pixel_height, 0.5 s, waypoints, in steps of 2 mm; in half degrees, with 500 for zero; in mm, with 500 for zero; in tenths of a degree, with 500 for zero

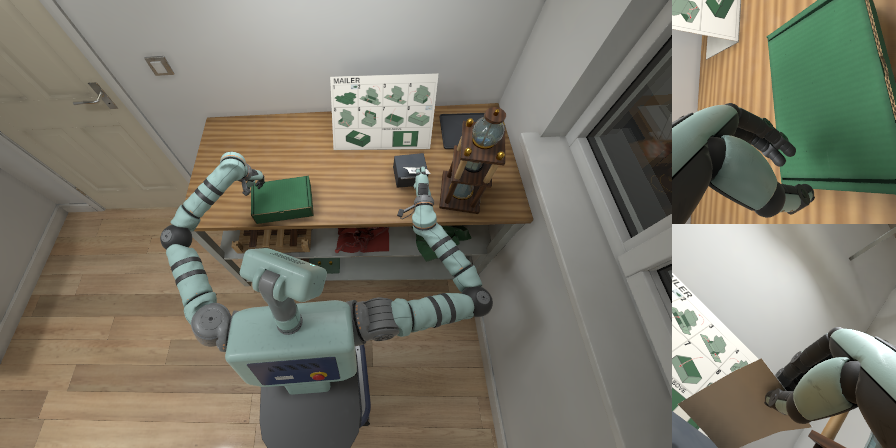R 220 984 719, 7 47 88, 4 -88 47, 0, tips 13 36 103, 16 44 105, 4 44 104. L -389 1012 702, -38 92 -6, -64 -31 -71, 30, tips 13 -19 104, 18 -60 105, 4 -61 105. Base. Camera 2001, -7 88 47, 100 8 0

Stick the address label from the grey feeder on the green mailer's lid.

R417172509t502512495i500491496m500496498 L253187495500500500501t500500500i500500500m500500500 B500500500
